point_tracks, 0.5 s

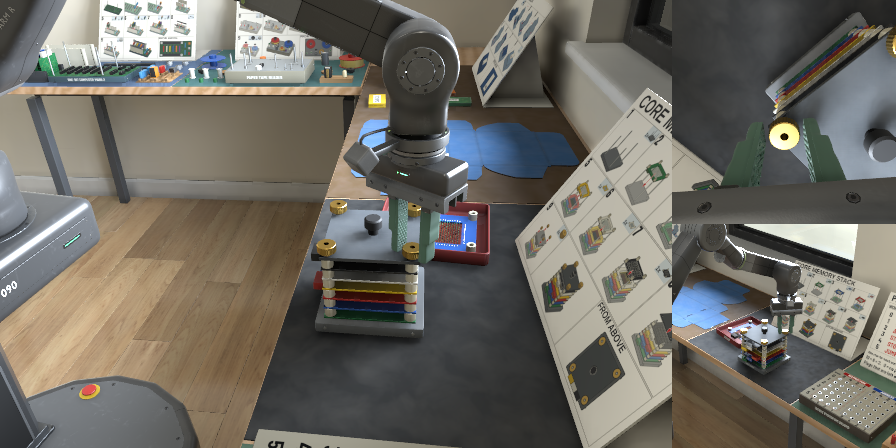R 95 27 664, 4 86 50, -73 -32 61, 31. Base. Camera 1241, -4 -86 -50
0: (415.2, 154.8, 0.604)
1: (428.7, 252.1, 0.649)
2: (395.4, 237.8, 0.680)
base: (0.000, 0.000, 0.000)

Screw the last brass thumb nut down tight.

0: (416.0, 155.3, 0.604)
1: (429.7, 240.4, 0.672)
2: (394.2, 250.5, 0.655)
